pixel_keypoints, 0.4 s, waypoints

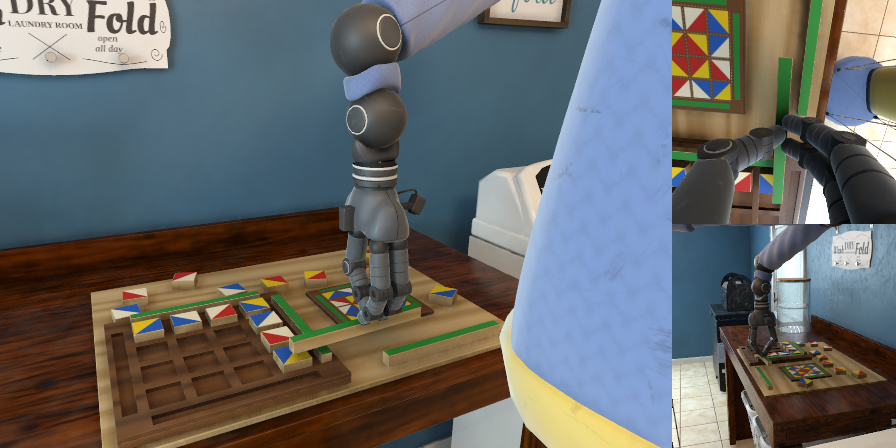R 50 118 711, 0 96 29, 48 26 -84, 0, tips 0 -10 176, 15 7 178, -15 7 177. Base. Camera 1310, 1 -96 -29

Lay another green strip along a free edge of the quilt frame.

R458530384456657391463667388t500506498i500495498m500496498 B500500500
